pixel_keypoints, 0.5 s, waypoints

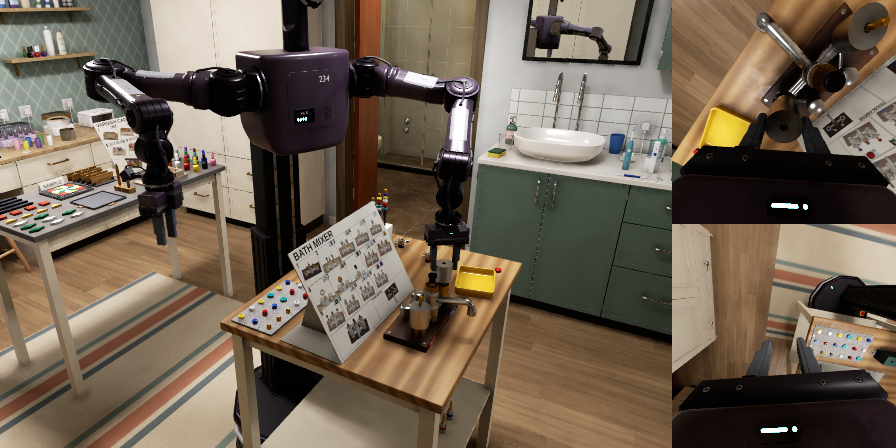R -400 29 1214, 1 92 39, 26 -38 89, 36. L 297 114 1413, 1 92 40, -99 5 -10, 49. Base. Camera 814, -1 -92 -40

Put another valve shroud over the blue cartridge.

R324445501325524500338510500 L609505503595565503616563502 B500500500
